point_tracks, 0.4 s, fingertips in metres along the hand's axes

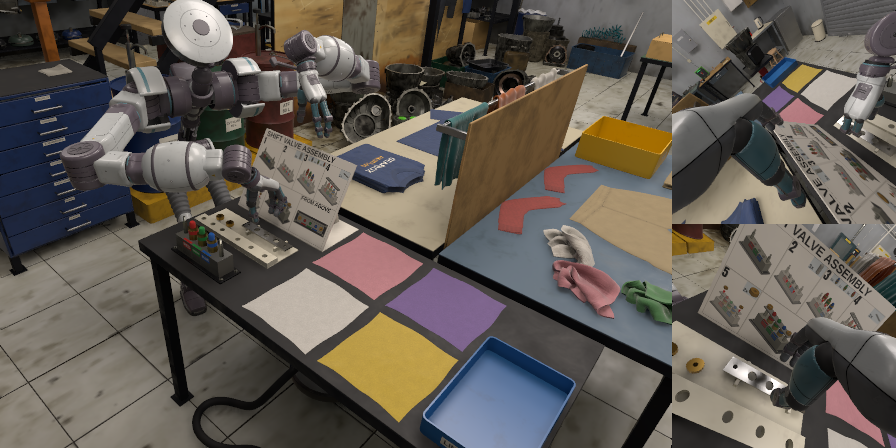R -231 -32 1597, -5 85 53, 65 -38 66, 54, tips 21 21 153, 30 95 155, 6 95 154. L -82 -324 1624, -5 84 53, -54 -47 69, 119, tips 22 14 152, 30 -130 154, 6 -130 154. Base. Camera 941, 5 -84 -53
0: (262.5, 179.7, 1.534)
1: (255.0, 217.1, 1.573)
2: (272.0, 208.9, 1.622)
3 thumb: (0.021, 0.021, 0.153)
4 index: (0.030, 0.095, 0.155)
5 middle: (0.006, 0.095, 0.154)
10: (311.1, 88.0, 1.560)
11: (299.7, 117.3, 1.672)
12: (321.2, 131.5, 1.576)
13 thumb: (0.022, 0.014, 0.152)
14 index: (0.030, -0.130, 0.154)
15 middle: (0.006, -0.130, 0.154)
base: (0.000, 0.000, 0.000)

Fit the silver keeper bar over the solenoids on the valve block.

0: (263.0, 188.4, 1.550)
1: (255.5, 225.2, 1.589)
2: (272.3, 216.8, 1.637)
10: (311.1, 87.9, 1.560)
11: (299.7, 117.3, 1.672)
12: (321.2, 131.4, 1.576)
